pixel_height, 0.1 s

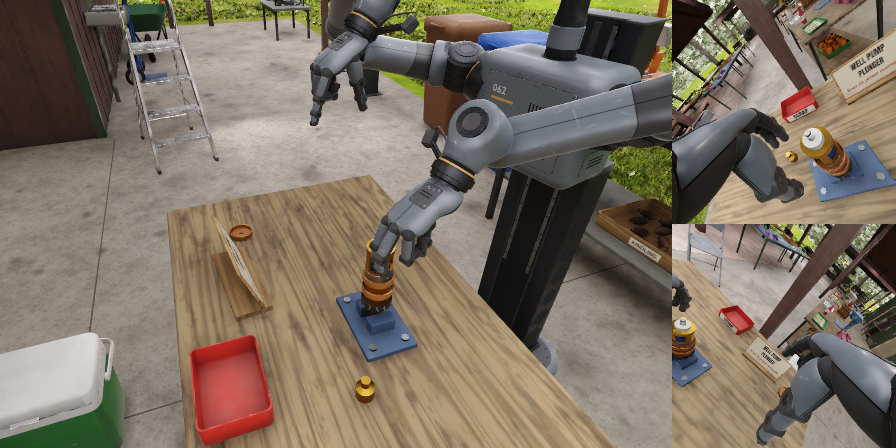R 4 286 775, 0 100 0, -84 0 -54, 71, tips 17 -13 122, 29 105 124, 6 44 75, -13 40 67. L 108 426 507, 0 100 -1, 83 0 56, 62, tips 17 -8 123, 27 -86 125, 6 -86 125, -13 -41 66. Base. Camera 625, 0 58 82, 100 -1 0

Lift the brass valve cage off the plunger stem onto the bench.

R336110339500500500499t500500500i500500500m500499500r500500500 L391252194501500499498t500497500i500502500m500503500r500500500 B500500500
